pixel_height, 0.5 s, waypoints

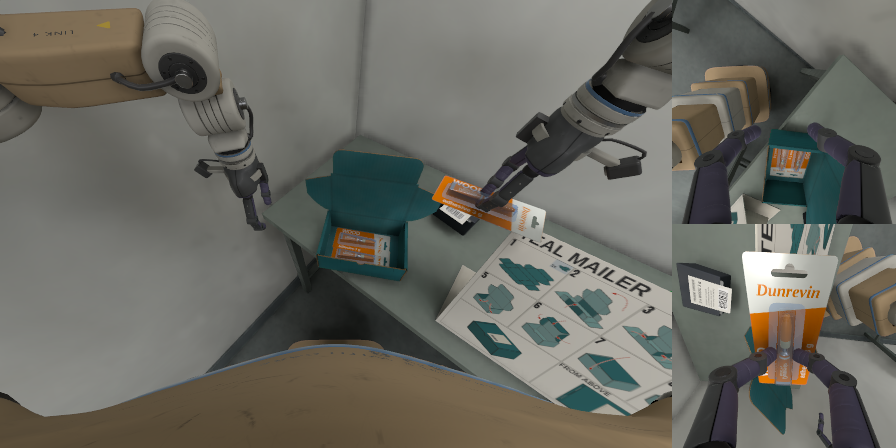R 255 285 256, -16 98 11, -56 0 -83, 16, tips 0 -16 146, 0 17 146. L -162 399 310, 3 100 0, 0 0 100, 53, tips 0 35 146, 0 -34 146. Base. Head 0 55. Camera 604, 0 82 57, 100 0 0

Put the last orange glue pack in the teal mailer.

R417217244500477501485t500508497i500488495 L263211205500500500501t500500500i500500500 B500500500
